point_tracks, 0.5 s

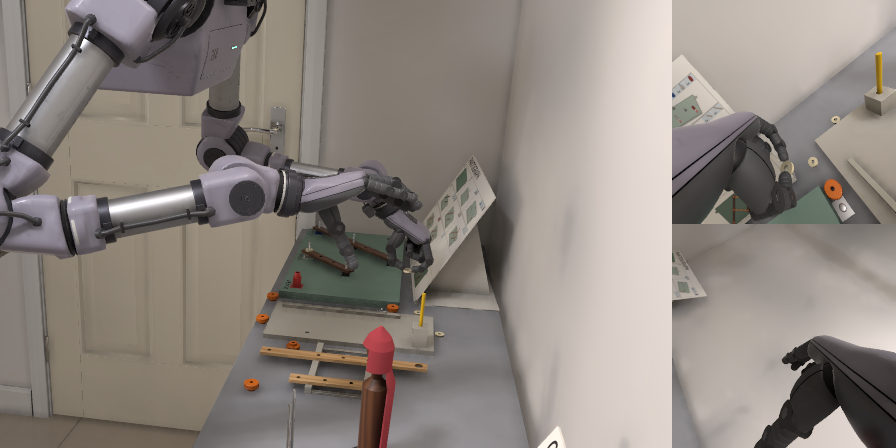R 62 13 1076, 66 71 24, 68 -70 20, 96, tips 15 -12 123, 26 105 124, 5 106 125, -16 106 122, -40 102 103. L 160 104 1644, -7 95 30, -98 -11 13, 6, tips 15 -31 108, 22 -58 109, 5 -44 64, -12 -42 58, -28 -39 52. Base. Camera 690, 6 -95 -31
0: (322.8, 171.0, 1.048)
1: (351.1, 260.5, 1.065)
2: (405.2, 203.5, 1.088)
3: (0.015, -0.012, 0.123)
4: (0.026, 0.105, 0.124)
5: (0.005, 0.106, 0.125)
6: (-0.016, 0.106, 0.122)
7: (-0.040, 0.102, 0.103)
10: (413.5, 218.3, 1.607)
11: (402.3, 269.7, 1.645)
12: (413.9, 271.1, 1.642)
13: (0.015, -0.031, 0.108)
14: (0.022, -0.058, 0.109)
15: (0.005, -0.044, 0.064)
16: (-0.012, -0.042, 0.058)
17: (-0.028, -0.039, 0.052)
base: (0.000, 0.000, 0.000)

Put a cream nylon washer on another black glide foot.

0: (322.7, 171.0, 1.048)
1: (351.1, 260.5, 1.064)
2: (405.3, 203.5, 1.088)
10: (371.2, 200.2, 1.699)
11: (363.4, 250.3, 1.732)
12: (371.1, 249.5, 1.740)
13: (0.016, -0.035, 0.107)
14: (0.022, -0.055, 0.108)
16: (-0.011, -0.041, 0.058)
17: (-0.027, -0.039, 0.052)
